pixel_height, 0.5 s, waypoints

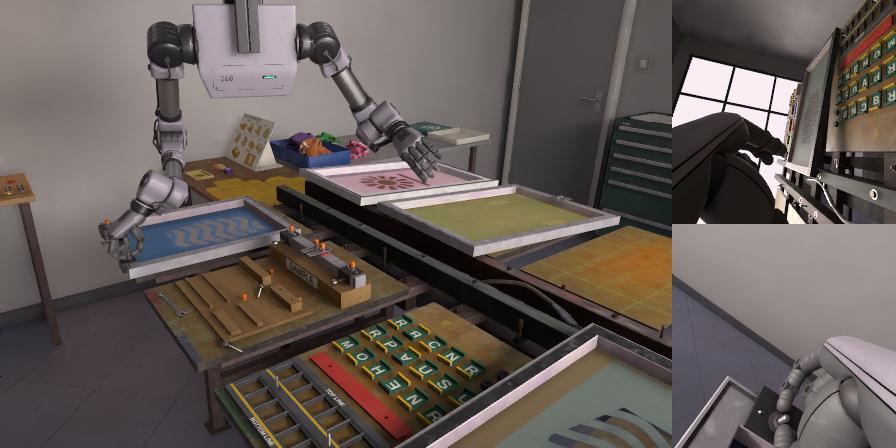R -592 632 1351, 1 100 1, -86 1 -52, 3, tips 14 33 108, 22 58 110, 5 45 63, -12 43 56, -28 39 51. L 236 386 1335, 62 74 -28, 13 26 96, 96, tips 15 12 123, 26 -105 124, 5 -106 125, -16 -106 122, -40 -102 103. Base. Camera 668, 0 36 93, 100 0 0

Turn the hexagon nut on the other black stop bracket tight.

R127258036499371499501t501500500i500502500m500499510r500497508l500498508 L425174282 B500500500
